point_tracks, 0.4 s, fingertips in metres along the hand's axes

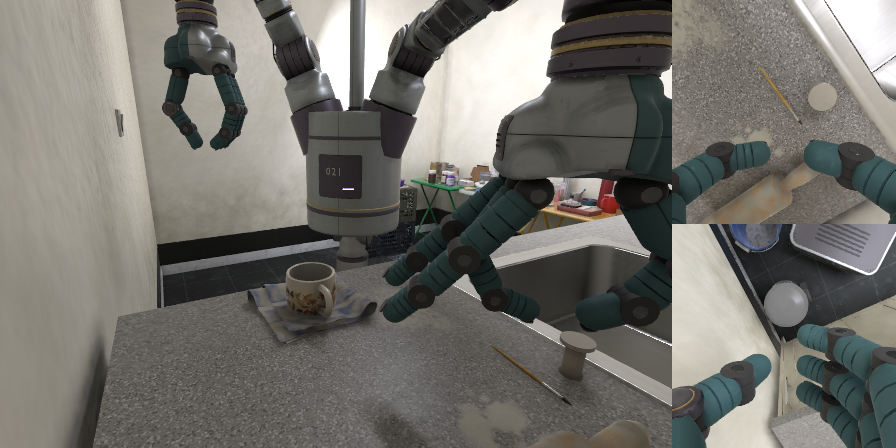R -301 -205 830, 0 96 27, 100 0 2, 28, tips 0 -29 232, 37 27 234, 0 27 234, -37 27 234. L 223 100 363, -1 96 28, 97 8 -23, 33, tips 0 35 208, 37 -164 207, 0 -26 211, -37 -158 212. Camera 288, 0 -96 -28
0: (202.2, 81.4, 0.797)
1: (197.1, 136.0, 0.830)
2: (217.6, 136.0, 0.831)
3 thumb: (0.000, -0.029, 0.232)
4 index: (0.037, 0.027, 0.234)
5 middle: (0.000, 0.027, 0.234)
6 ring: (-0.037, 0.027, 0.234)
10: (574.5, 206.3, 0.330)
11: (580.3, 323.1, 0.357)
12: (523.2, 316.0, 0.369)
13 thumb: (0.000, 0.035, 0.208)
14 index: (0.037, -0.164, 0.207)
15 middle: (0.000, -0.026, 0.211)
16 ring: (-0.037, -0.158, 0.212)

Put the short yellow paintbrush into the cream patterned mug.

0: (202.1, 81.4, 0.797)
1: (197.0, 136.0, 0.830)
2: (217.5, 136.0, 0.831)
3 thumb: (0.000, -0.030, 0.232)
5 middle: (0.000, 0.028, 0.235)
6 ring: (-0.037, 0.027, 0.235)
10: (581.1, 228.7, 0.330)
11: (583.7, 343.4, 0.358)
12: (533.5, 336.9, 0.369)
13 thumb: (0.000, 0.028, 0.208)
14 index: (0.037, -0.165, 0.207)
16 ring: (-0.037, -0.162, 0.208)
